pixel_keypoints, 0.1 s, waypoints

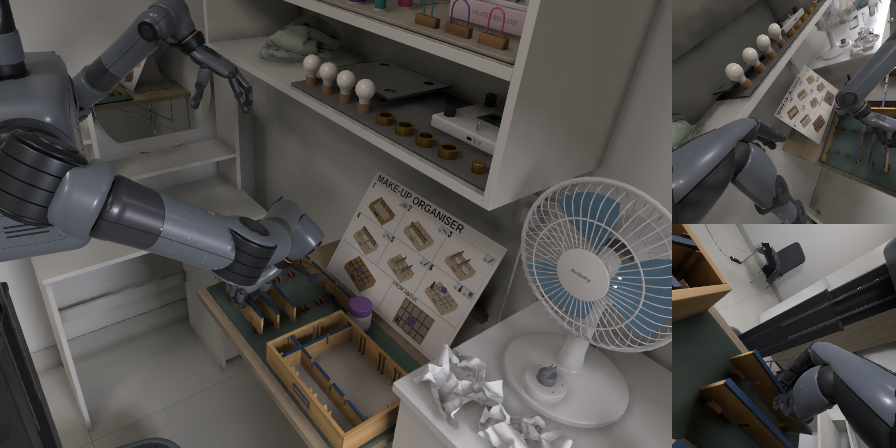R -211 178 1248, -34 61 72, -81 21 -55, 0, tips 17 37 124, 24 54 124, 6 53 125, -13 40 66. L -271 -279 1261, -6 84 53, -100 -5 -4, 96, tips 17 13 122, 29 -106 123, 6 -107 125, -18 -107 121. Base. Camera 1669, 6 -84 -54

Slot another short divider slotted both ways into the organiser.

R421545478414587482403592478t503526488i499489495m500486492r500500496 L382245500360320499409324500 B500500500
